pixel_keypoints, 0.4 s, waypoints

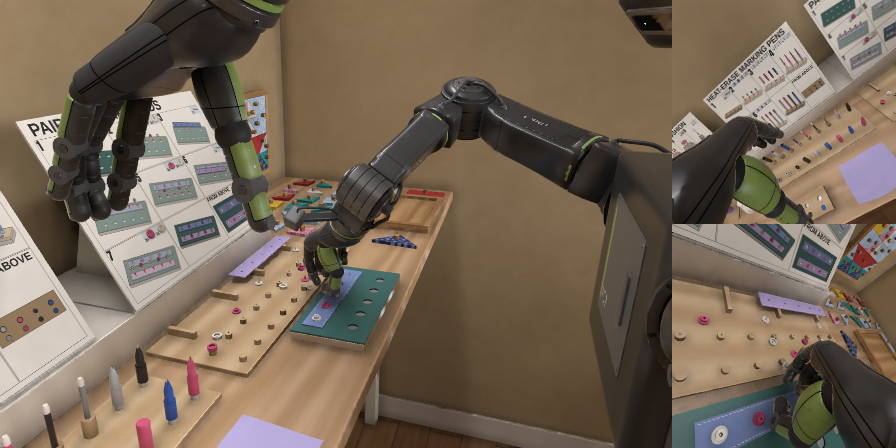R -22 111 877, 1 94 34, -48 -30 83, 7, tips 18 31 108, 18 63 108, 6 43 73, -10 40 65, -21 39 58. L -104 -13 351, 0 94 34, 94 11 -31, 96, tips 15 12 123, 21 -106 124, 4 -106 125, -13 -107 122, -28 -104 102. Base. Camera 435, 0 -94 -34

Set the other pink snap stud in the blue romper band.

R407509469420615474405607468t500499499i500501500m500500500r500500502l501500502 L324184500 B500500500
